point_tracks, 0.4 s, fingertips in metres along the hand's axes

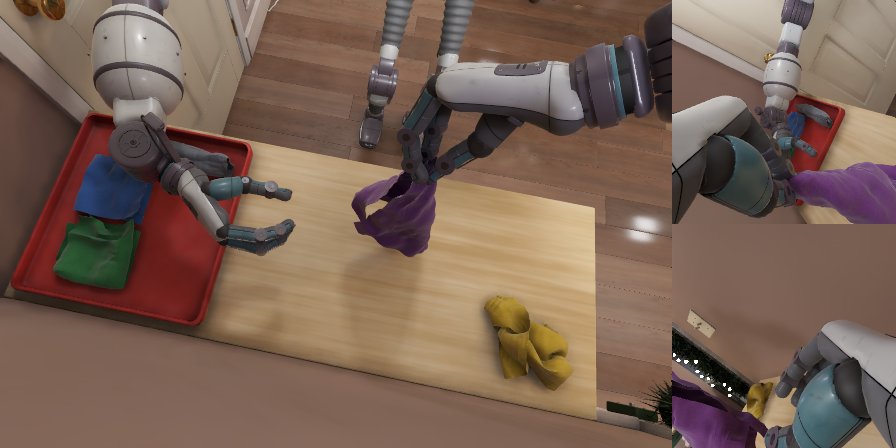R -91 -22 622, 97 -4 24, 11 95 -28, 34, tips 21 31 153, 30 85 155, 6 85 154. L 112 -69 444, -32 58 75, 83 56 -8, 0, tips 20 -52 154, 31 -64 155, 7 -61 153. Base. Camera 765, 3 -29 -96
0: (205.2, 212.1, 0.592)
1: (279.7, 194.8, 0.629)
2: (281.9, 225.4, 0.614)
3 thumb: (0.021, 0.031, 0.153)
4 index: (0.030, 0.085, 0.155)
5 middle: (0.006, 0.085, 0.154)
10: (492.1, 78.2, 0.354)
11: (435.5, 169.9, 0.444)
12: (421.4, 160.8, 0.445)
13 thumb: (0.020, -0.052, 0.154)
14 index: (0.031, -0.064, 0.155)
15 middle: (0.007, -0.061, 0.153)
base: (0.000, 0.000, 0.000)

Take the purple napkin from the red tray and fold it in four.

0: (205.2, 212.2, 0.592)
1: (279.7, 194.8, 0.629)
2: (281.9, 225.5, 0.614)
3 thumb: (0.021, 0.030, 0.153)
4 index: (0.030, 0.086, 0.154)
10: (507.5, 84.8, 0.360)
11: (434.7, 171.1, 0.444)
12: (423.2, 159.0, 0.447)
13 thumb: (0.026, -0.089, 0.136)
14 index: (0.028, -0.037, 0.143)
15 middle: (0.006, -0.051, 0.148)
